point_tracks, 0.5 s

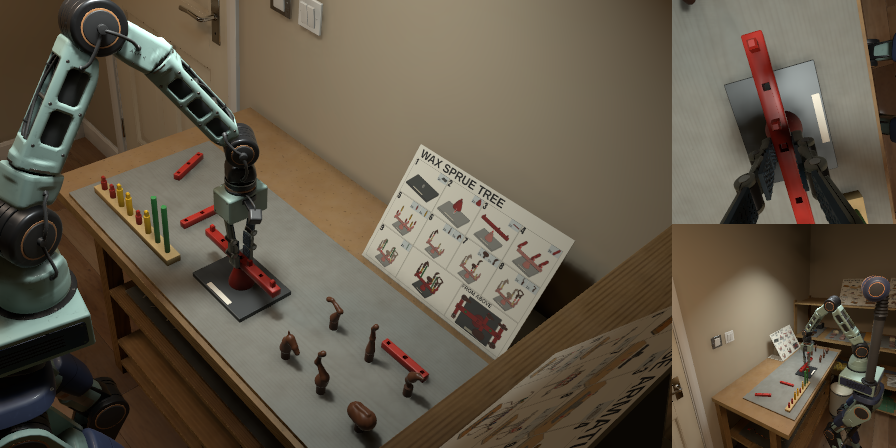R -204 66 1572, -7 77 63, -75 37 -55, 22. Base. Camera 1164, 8 -77 -63
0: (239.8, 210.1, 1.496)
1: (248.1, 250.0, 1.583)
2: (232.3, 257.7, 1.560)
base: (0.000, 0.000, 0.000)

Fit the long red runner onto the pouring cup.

0: (239.4, 211.7, 1.499)
1: (249.9, 250.2, 1.589)
2: (229.6, 260.3, 1.559)
